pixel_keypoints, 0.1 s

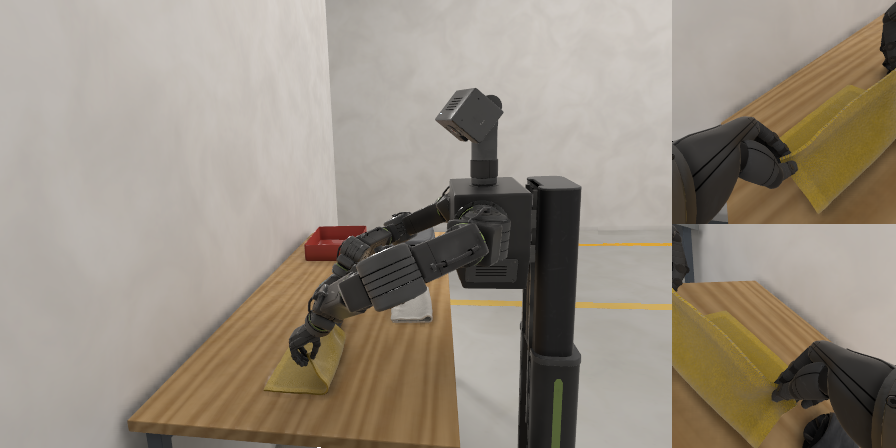R -23 263 1422, 10 100 2, -100 10 2, 0, tips 11 33 106, 16 45 106, 3 43 108, -11 39 102, -23 40 92. L -63 323 1194, 18 88 45, 93 -1 -36, 0, tips 16 -35 103, 17 -50 106, 3 -46 104, -10 -43 102, -23 -44 92. Base. Camera 676, -6 -97 -22

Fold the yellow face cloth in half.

R474576505485635504479637504t503524492i501488495m501491495r500500500l500501500 L448641509466698506462698504t498490496i500508497m500502499l500500500 B500500500
